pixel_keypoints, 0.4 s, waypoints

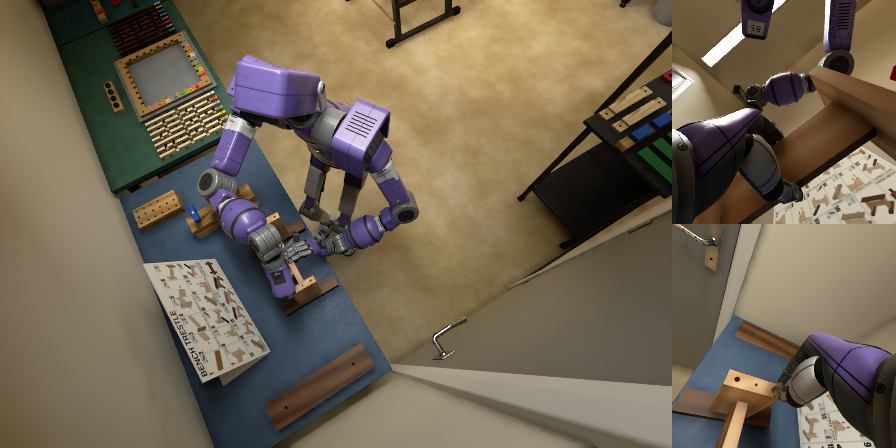R -137 202 1096, 6 36 93, 26 89 -37, 0, tips 16 38 124, 16 56 125, 7 45 65, -10 43 58. L -165 122 1252, -85 50 -15, 8 40 91, 63, tips 15 -5 124, 21 -84 125, 4 -84 125, -12 -83 121. Base. Camera 2111, -6 -36 -93

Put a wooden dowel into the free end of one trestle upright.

R447583501454589502457602499t500498500i500502500m500499501r500500500 L482524500455554495451545506t505443482i500529494m500515497r500508499 B500500500
